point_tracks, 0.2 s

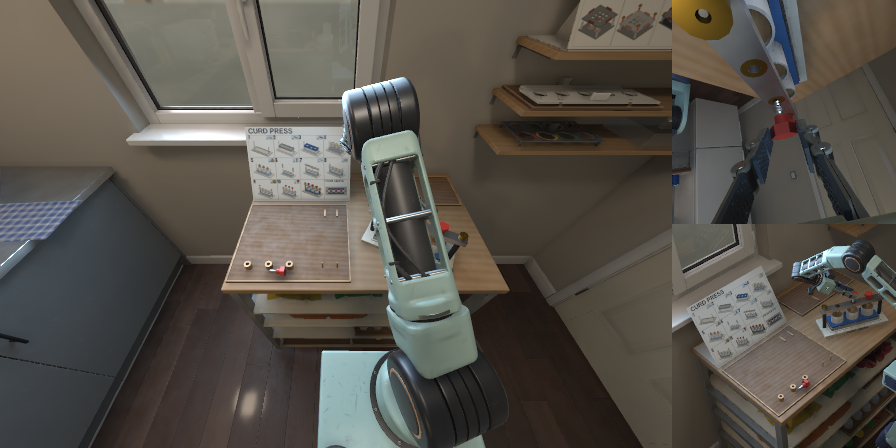R 252 -45 695, 70 69 16, 52 -66 55, 35. Base. Camera 1561, 0 -65 -76
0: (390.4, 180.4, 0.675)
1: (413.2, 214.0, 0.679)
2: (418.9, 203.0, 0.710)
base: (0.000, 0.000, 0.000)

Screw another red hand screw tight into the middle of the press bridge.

0: (390.4, 178.9, 0.672)
1: (413.7, 211.8, 0.678)
2: (418.6, 202.4, 0.704)
